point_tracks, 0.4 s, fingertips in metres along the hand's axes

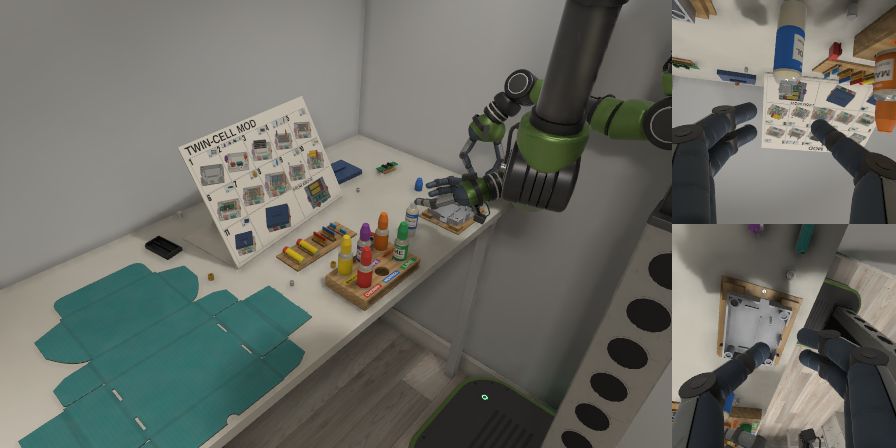R 385 -139 1282, -2 91 42, 94 17 -30, 26, tips 0 -22 146, 12 20 146, -12 21 147. L 221 -69 1160, -76 4 64, -56 46 -69, 50, tips 0 34 146, 12 -33 147, -12 -33 147. Base. Camera 1545, 3 -82 -57
0: (486.4, 126.3, 1.231)
1: (470.5, 169.7, 1.289)
2: (488.1, 172.0, 1.275)
3 thumb: (0.000, -0.022, 0.146)
4 index: (0.012, 0.020, 0.146)
5 middle: (-0.012, 0.021, 0.147)
10: (473.7, 190.0, 1.083)
11: (420.1, 200.5, 1.136)
12: (432.5, 188.3, 1.184)
13 thumb: (0.000, 0.034, 0.146)
14 index: (0.012, -0.033, 0.147)
15 middle: (-0.012, -0.033, 0.147)
base: (0.000, 0.000, 0.000)

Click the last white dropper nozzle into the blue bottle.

0: (492.7, 144.3, 1.292)
1: (477.1, 184.3, 1.354)
2: (493.3, 188.0, 1.332)
4 index: (0.012, 0.021, 0.147)
10: (473.9, 193.1, 1.088)
11: (420.5, 203.5, 1.140)
12: (432.7, 191.4, 1.189)
13 thumb: (0.000, 0.035, 0.146)
